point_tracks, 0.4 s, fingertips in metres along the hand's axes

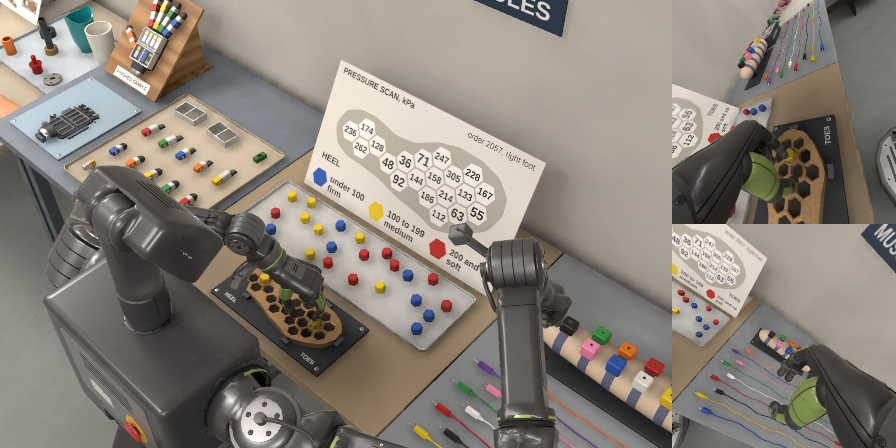R 270 154 1254, -11 77 63, 71 -38 59, 38, tips 15 21 124, 24 73 125, 6 73 125, -10 40 66, -21 39 59. L -61 181 1688, 6 71 71, -97 -13 21, 17, tips 15 -23 125, 16 -66 124, 6 -44 74, -10 -40 66, -21 -39 59. Base. Camera 1373, -4 -70 -71
0: (537.4, 267.4, 1.178)
1: (504.9, 335.7, 1.237)
2: (527.6, 318.1, 1.271)
3 thumb: (0.015, 0.021, 0.124)
4 index: (0.024, 0.073, 0.125)
5 middle: (0.006, 0.073, 0.125)
6 ring: (-0.010, 0.040, 0.066)
7 little: (-0.021, 0.039, 0.059)
10: (299.0, 273.5, 1.603)
11: (295.6, 311.8, 1.692)
12: (313.2, 314.7, 1.684)
13 thumb: (0.015, -0.023, 0.125)
14 index: (0.016, -0.066, 0.124)
15 middle: (0.006, -0.044, 0.074)
16 ring: (-0.010, -0.040, 0.066)
17 little: (-0.021, -0.039, 0.059)
base: (0.000, 0.000, 0.000)

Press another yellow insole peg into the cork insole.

0: (537.7, 266.8, 1.179)
1: (505.3, 335.1, 1.238)
2: (527.9, 317.5, 1.272)
4 index: (0.023, 0.074, 0.125)
6 ring: (-0.010, 0.040, 0.065)
10: (299.5, 271.5, 1.599)
11: (293.1, 309.6, 1.689)
12: (313.8, 313.2, 1.680)
13 thumb: (0.015, -0.022, 0.125)
14 index: (0.013, -0.079, 0.126)
15 middle: (0.006, -0.043, 0.074)
16 ring: (-0.010, -0.040, 0.065)
17 little: (-0.022, -0.040, 0.059)
